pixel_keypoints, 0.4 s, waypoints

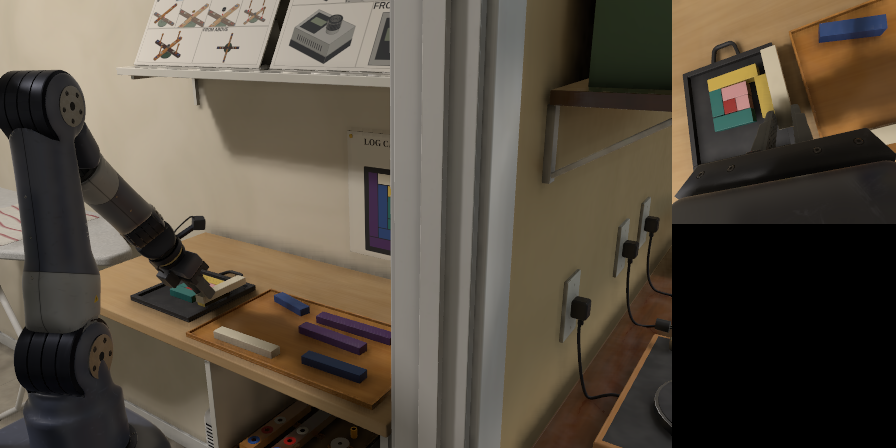R -278 139 1317, 37 62 69, 80 17 -58, 23. Base. Camera 591, -3 -95 -31

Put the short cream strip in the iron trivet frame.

R336551501363598499372604503 B500500500
